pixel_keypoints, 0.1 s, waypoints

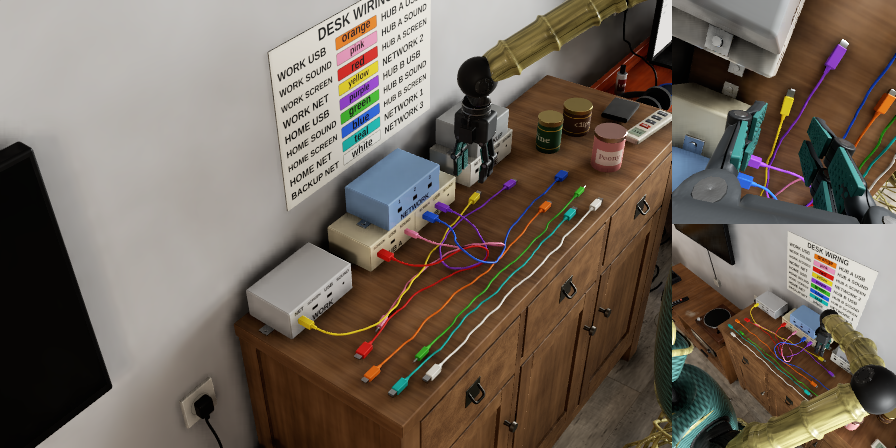R 313 -128 1935, 6 79 61, 83 30 -47, 50. Camera 1211, -6 -78 -62

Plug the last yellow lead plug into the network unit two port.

R637349501621411501649423501
